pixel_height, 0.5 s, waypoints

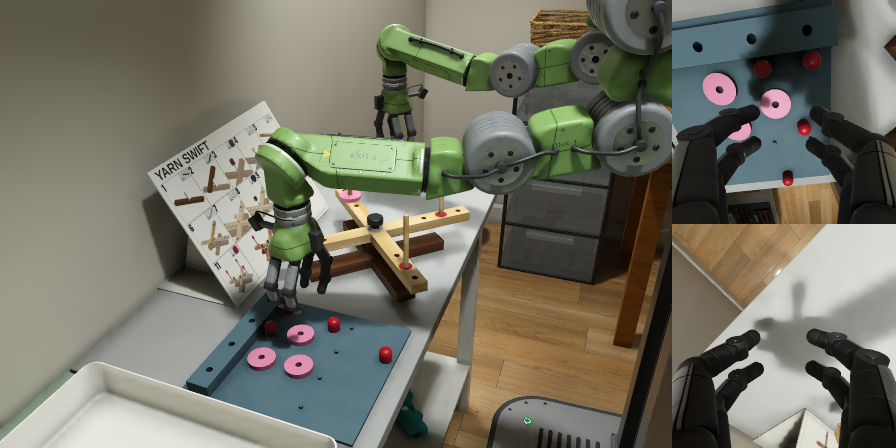R 119 593 1438, 0 100 0, 42 0 -91, 45, tips 19 -30 147, 18 30 147, -18 30 146, -18 -30 146. L -90 610 836, 1 100 0, 55 -1 84, 48, tips 19 32 147, 18 -32 147, -18 -32 147, -18 32 147. Base. Camera 703, -3 49 87, 100 5 0

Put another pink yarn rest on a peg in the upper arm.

R394144110500500500501i500500500m500500500r500499500 L297305077500497501500t500500500i500500500m500500500r500501500 B500500500
